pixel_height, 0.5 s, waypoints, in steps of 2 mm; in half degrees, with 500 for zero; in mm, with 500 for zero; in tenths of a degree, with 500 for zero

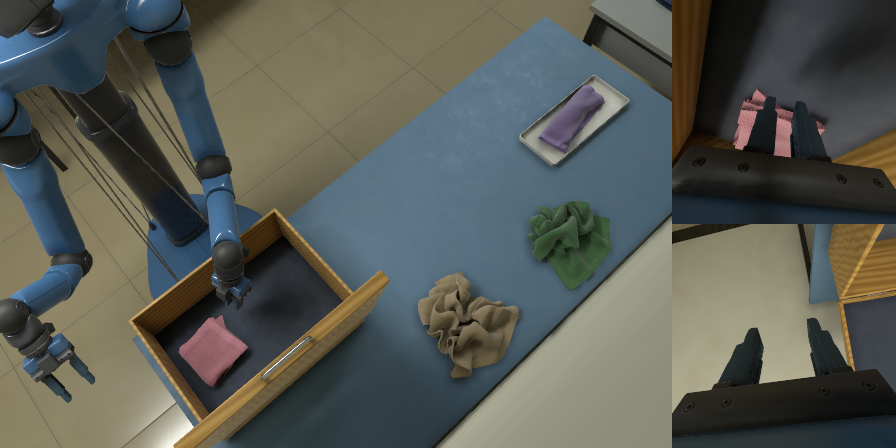R -678 1290 227, 46 70 -55, 77 1 64, 51. L -390 1510 491, -13 96 -23, 87 0 -50, 20. Base. Camera 2425, -6 90 43, 100 7 0

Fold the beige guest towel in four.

R049376628 L222287519500500500500 B500500500
